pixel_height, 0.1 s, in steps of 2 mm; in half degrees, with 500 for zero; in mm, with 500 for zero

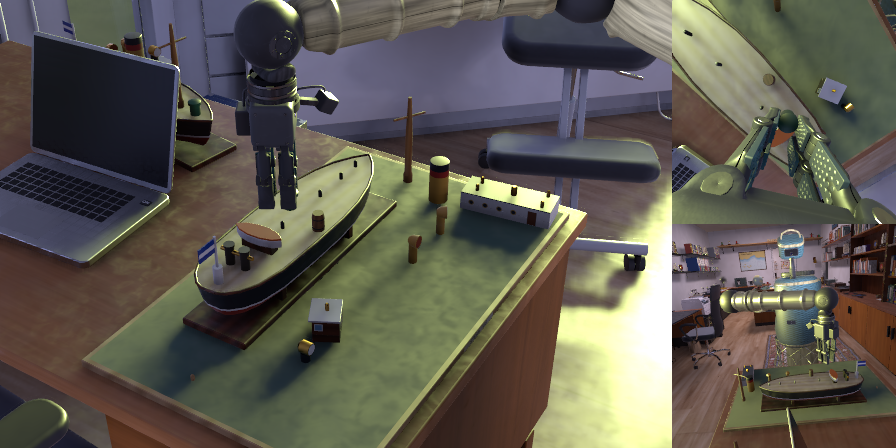R -92 731 1157, 0 100 0, -2 0 -100, 22. Camera 1657, -1 56 83, 100 2 0

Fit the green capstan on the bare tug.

R294176459501507499478
